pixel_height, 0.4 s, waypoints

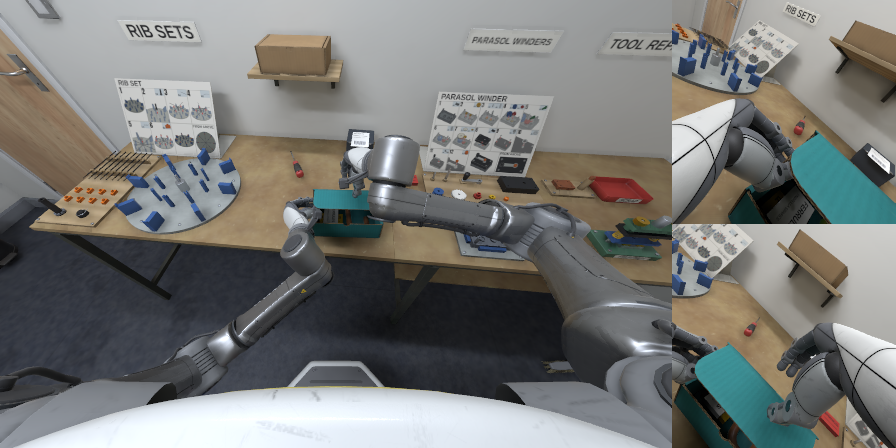R 42 414 464, -7 98 20, -27 -21 94, 45, tips 14 20 135, 25 82 136, 7 82 135, -11 82 131. L -72 512 481, 46 43 77, 86 0 -51, 3, tips 17 -40 134, 26 -61 136, 7 -58 137, -11 -56 131. Base. Head 0 52. Camera 621, 0 79 62, 100 0 0

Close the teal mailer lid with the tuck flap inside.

R348183207500499499504t499498500i500502500m500502500r500502500 L312204107499501500497t500493498i499505498m499504498r500500500 B500500500
